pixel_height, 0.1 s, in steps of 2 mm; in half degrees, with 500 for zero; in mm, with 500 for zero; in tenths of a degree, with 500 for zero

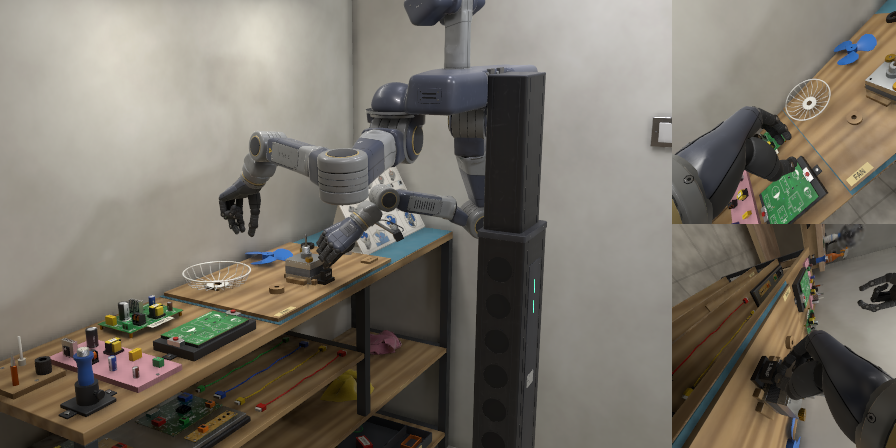R -34 594 1911, -50 81 31, -55 -2 -84, 0, tips 14 38 123, 17 52 123, 6 43 74, -10 40 66, -22 39 59. L -220 434 1691, -1 100 0, 71 1 -71, 27, tips 15 -26 124, 24 -68 125, 6 -68 125, -10 -40 66, -22 -39 60. Base. Camera 1476, 0 24 97, 100 2 0

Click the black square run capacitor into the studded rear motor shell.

R327269434500500497500t503517494i502488495m500500498r500500497l500500498 L244228521500500500501t500500500i500501500m500500500r500499499l500500500 B500500500
